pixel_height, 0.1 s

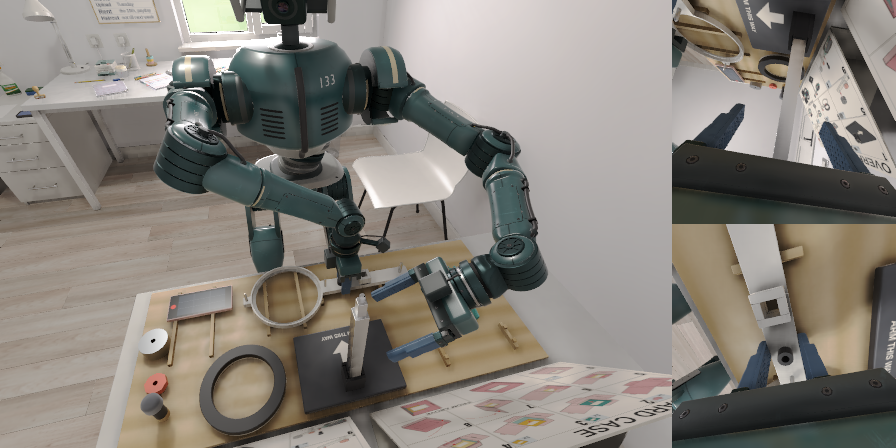R 27 626 481, 0 100 -1, 23 0 -97, 35. L 88 450 268, -83 55 -12, 13 -2 -99, 96. Base. Camera 659, 1 67 74, 100 -1 0

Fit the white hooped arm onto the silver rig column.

R343276054500500500466 L412312213497528482500 B500500500
